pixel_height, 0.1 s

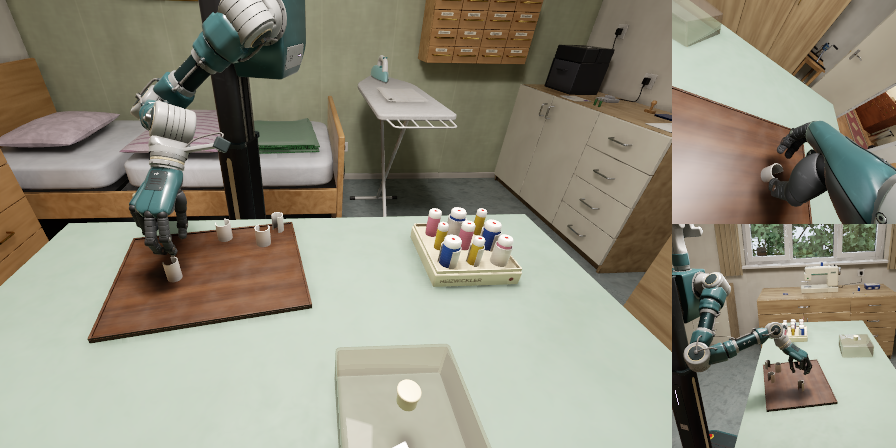R -303 388 537, 0 100 0, -12 0 -99, 37, tips 15 20 124, 24 72 125, 6 73 125, -10 40 66, -22 39 59. Base. Camera 487, 1 54 84, 100 -3 0

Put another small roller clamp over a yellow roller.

R167248079500505501501t500500500i500500500m500500500r500500500l501500499
